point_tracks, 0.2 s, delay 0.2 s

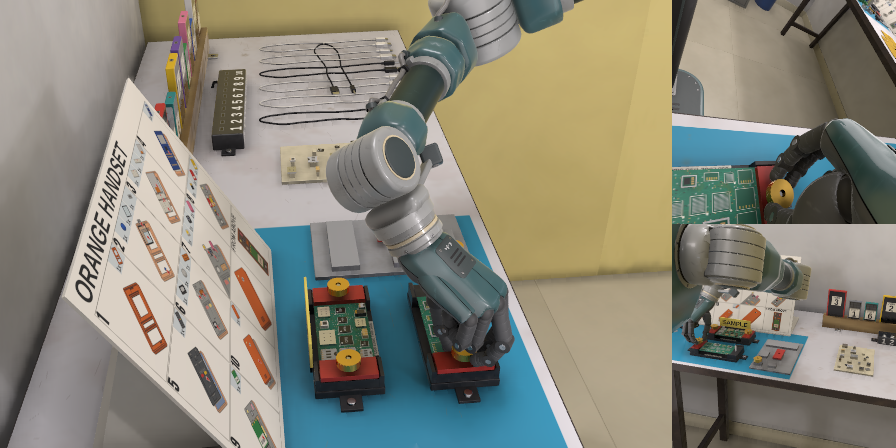R 138 130 848, 2 84 54, 87 25 -42, 18, tips 15 31 124, 23 62 124, 6 65 125, -9 40 60, -21 40 54. Base. Camera 616, -2 -84 -54
0: (471.9, 252.7, 0.783)
1: (447.0, 338.7, 0.856)
2: (479.9, 349.9, 0.840)
3: (0.015, 0.031, 0.124)
4: (0.023, 0.062, 0.124)
5: (0.006, 0.065, 0.125)
6: (-0.009, 0.040, 0.060)
7: (-0.021, 0.040, 0.054)
base: (0.000, 0.000, 0.000)

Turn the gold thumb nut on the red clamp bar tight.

0: (473.6, 252.3, 0.783)
1: (461.5, 337.6, 0.856)
2: (468.5, 351.4, 0.837)
3: (0.017, 0.044, 0.120)
4: (0.023, 0.059, 0.123)
5: (0.006, 0.059, 0.122)
6: (-0.010, 0.041, 0.057)
7: (-0.021, 0.041, 0.052)
